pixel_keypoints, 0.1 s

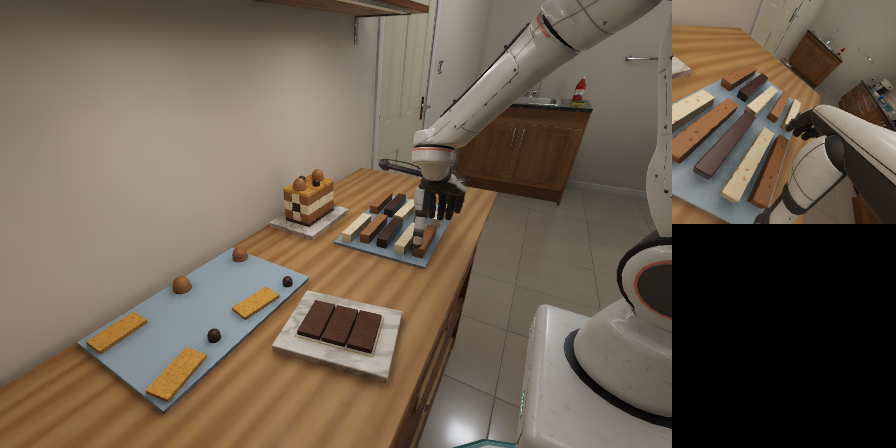R 252 10 912, 1 88 47, 48 -42 77, 136, tips 21 -23 171, 30 156 173, 6 157 174, -18 158 168, -40 155 141. Base. Camera 509, -1 -88 -47

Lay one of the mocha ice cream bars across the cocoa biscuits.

R593451513579529514595493511t500500501i500500500m500501500r500500499l500500499 B500500500
